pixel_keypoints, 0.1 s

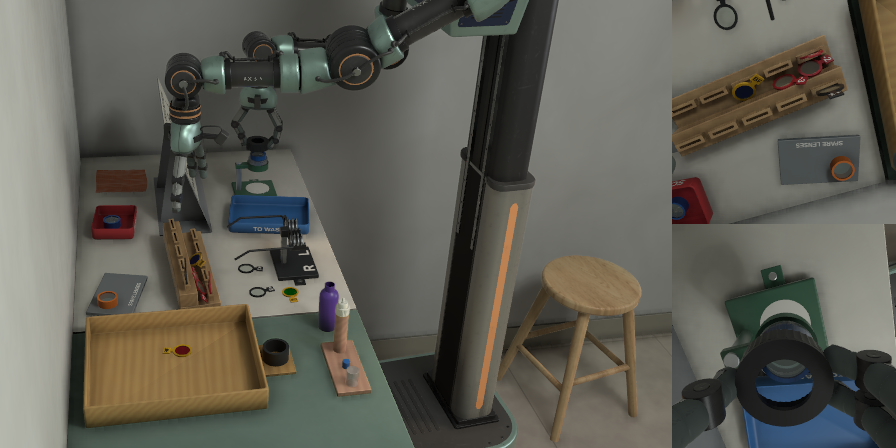R -194 -206 2184, -6 87 50, 100 4 5, 46, tips 0 -33 145, 12 30 146, -12 31 146. L -295 -73 1758, -5 87 50, -15 48 -86, 126, tips 0 75 145, 12 -74 147, -12 -74 147. Base. Camera 1065, 6 -87 -50

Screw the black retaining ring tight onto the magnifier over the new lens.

R422308501411375501432376500t500527491i500478494m500477494 L350362500 B500500500
